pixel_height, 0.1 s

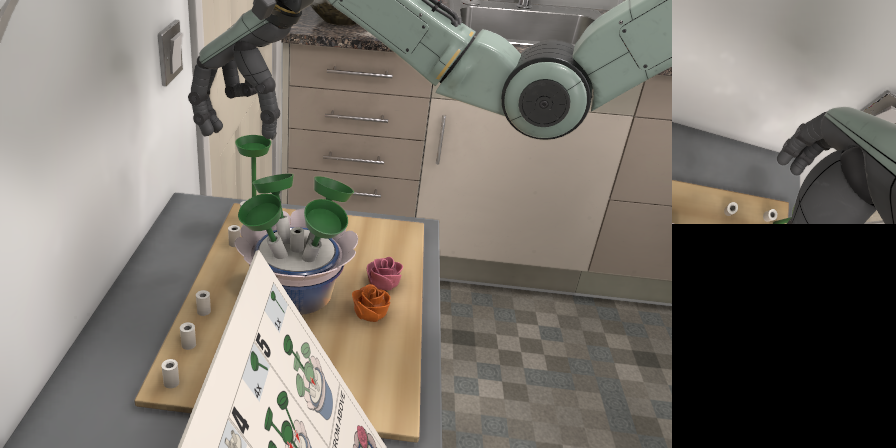R -120 398 905, 11 99 -13, -89 15 44, 78, tips 19 8 148, 31 104 150, 8 104 150, -13 48 79. Camera 603, 3 52 85, 100 -5 0

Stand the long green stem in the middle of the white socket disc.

R245116198507493508500t500500500i500499500m500500500r500500499
